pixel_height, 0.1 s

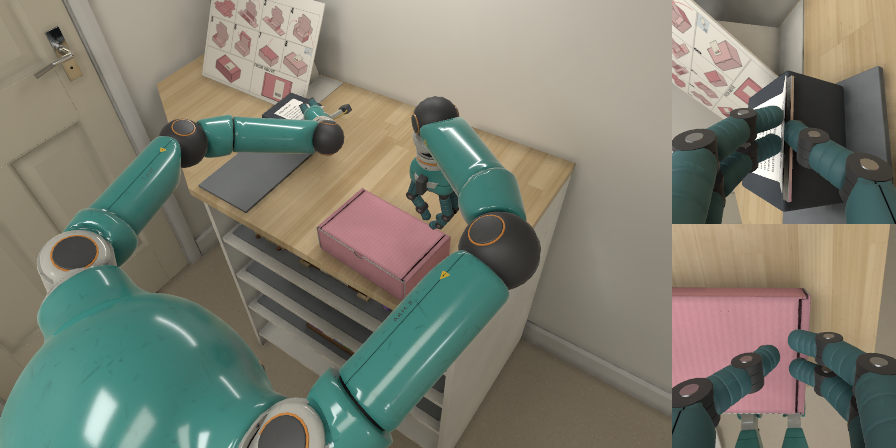R 111 772 709, 1 100 3, 78 1 -63, 6, tips 0 -12 146, 12 11 146, -12 11 147. L -137 815 1121, -21 39 90, 36 88 -30, 0, tips 0 7 146, 12 -8 147, -12 -8 147. Base. Camera 913, -7 74 67, 100 10 0

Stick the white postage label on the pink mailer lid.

R431215141500500500501t500500500i500501500m500500500 L312114099t500488494i500511497m500507496 B500500500
